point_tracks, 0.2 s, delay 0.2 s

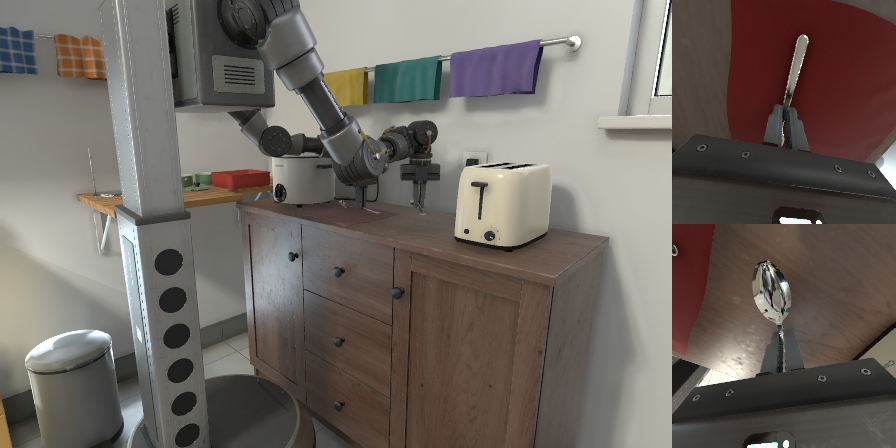R 249 -60 1202, 1 97 22, 100 1 -6, 6. L 88 -65 1403, 0 97 23, -74 16 -65, 7. Base. Camera 1080, -1 -97 -23
0: (419.2, 162.8, 1.175)
1: (413.3, 203.0, 1.203)
2: (421.9, 203.0, 1.201)
10: (360.4, 170.4, 1.376)
11: (357.4, 205.1, 1.395)
12: (362.7, 204.2, 1.412)
base: (0.000, 0.000, 0.000)

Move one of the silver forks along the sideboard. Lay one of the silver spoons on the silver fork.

0: (408.7, 161.6, 1.198)
1: (404.2, 201.1, 1.223)
2: (410.4, 200.9, 1.226)
10: (360.5, 172.3, 1.377)
11: (358.2, 206.8, 1.398)
12: (362.2, 206.1, 1.411)
